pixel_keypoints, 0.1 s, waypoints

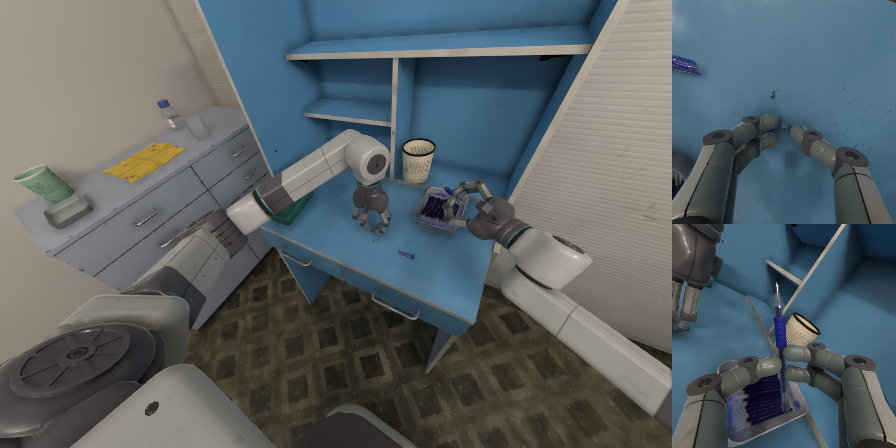R 289 -73 569, -37 -58 73, 60 -75 -28, 1, tips 0 -11 128, 12 8 130, -12 8 130. L 107 8 675, 15 66 74, -93 -16 34, 14, tips 0 16 145, 12 -15 146, -12 -15 146. Camera 536, -15 -66 -74

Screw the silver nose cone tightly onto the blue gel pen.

R656496501612458499616451503t500515491i500488492m500486491 L533457500530501498539504502t500496500i500504500m500504500
